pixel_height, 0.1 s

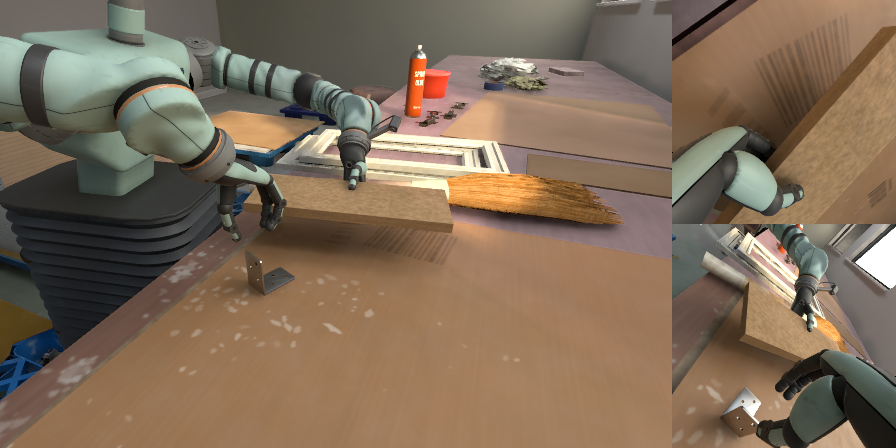R -112 258 458, 1 100 0, 71 0 71, 34, tips 13 16 104, 18 62 105, 4 63 105. L 30 273 611, -16 -5 -99, 1 -100 5, 10, tips 13 -29 104, 18 -52 105, 3 -52 105. Camera 362, 0 48 88, 100 -1 0

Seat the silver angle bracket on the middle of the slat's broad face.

R251228102500500500499t500502500i500498500m500498500 L351191090500500500490t502477490i499514494m501509496
